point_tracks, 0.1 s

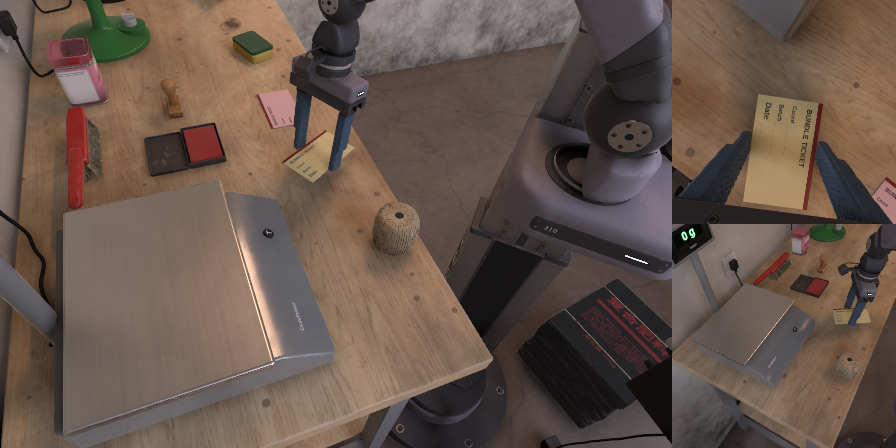R -36 -136 823, -16 70 70, -77 -53 35, 75. Camera 612, 6 -62 -78
0: (325.5, 93.2, 0.740)
1: (335.7, 163.2, 0.807)
2: (297.3, 139.2, 0.840)

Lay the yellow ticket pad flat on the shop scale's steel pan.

0: (322.3, 90.6, 0.726)
1: (332.4, 161.6, 0.793)
2: (294.7, 138.1, 0.826)
